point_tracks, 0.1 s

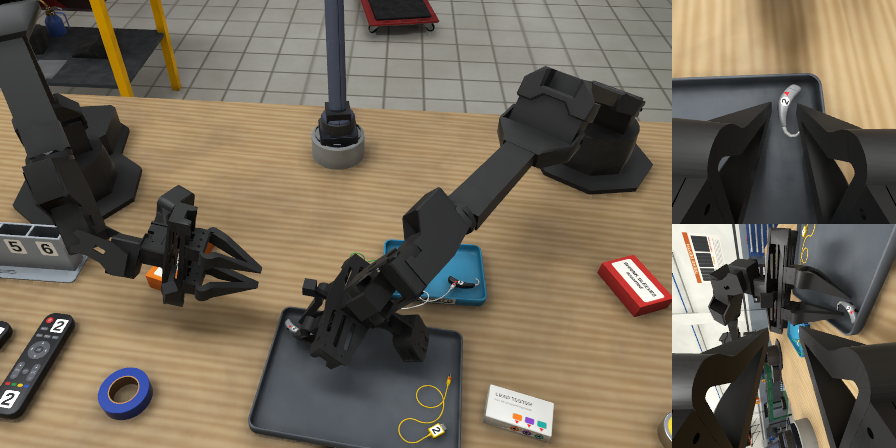R -107 62 674, 97 23 11, -24 72 65, 26. L -42 143 729, -58 44 69, 29 -68 67, 22. Camera 633, -1 -71 -71
0: (153.9, 251.7, 0.661)
1: (252.6, 260.2, 0.659)
2: (247.4, 284.7, 0.689)
10: (357.5, 298.5, 0.646)
11: (308.9, 316.0, 0.743)
12: (298.7, 341.2, 0.715)

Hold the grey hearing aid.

10: (357.1, 300.5, 0.648)
11: (309.0, 316.6, 0.745)
12: (298.1, 341.4, 0.717)
